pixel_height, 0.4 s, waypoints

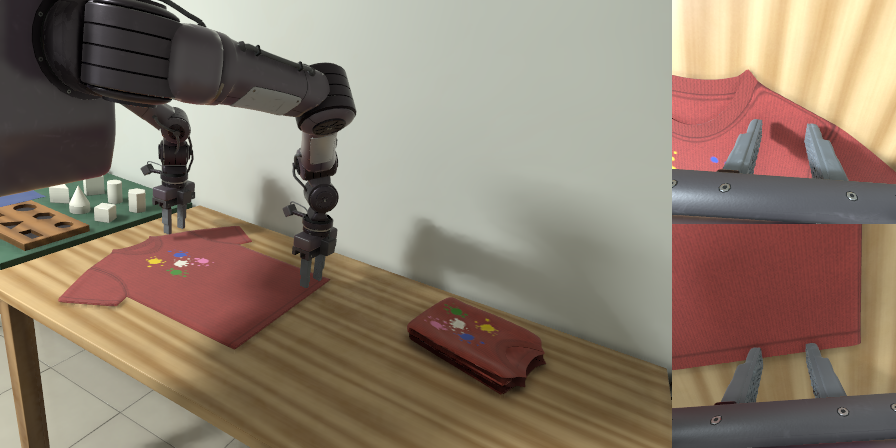R 7 546 1020, 0 100 0, 55 0 84, 41. L -378 548 1236, 0 100 0, 44 0 90, 41. Base. Camera 581, 4 37 93, 99 -12 0

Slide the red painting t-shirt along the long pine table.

R309280027500492500500 L174228026500507500500
